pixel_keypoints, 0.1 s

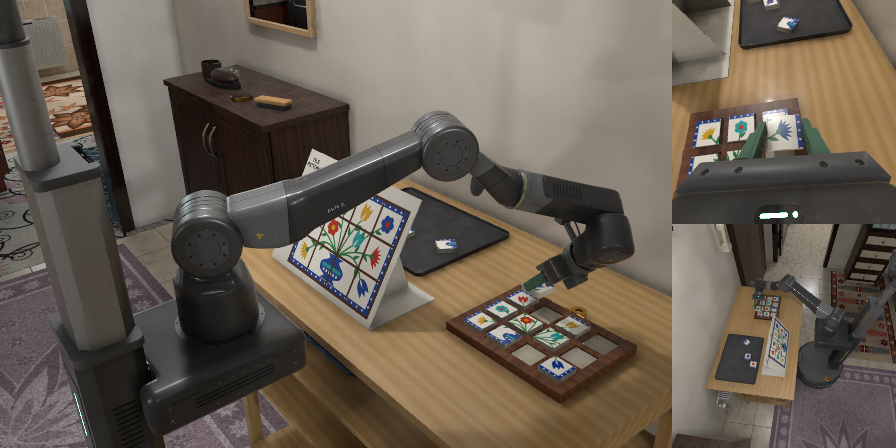R 435 123 1428, -33 42 85, 85 -26 46, 49. Base. Camera 854, -6 -89 -45

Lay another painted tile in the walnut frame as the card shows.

R745573484697608486716594484 B500500500
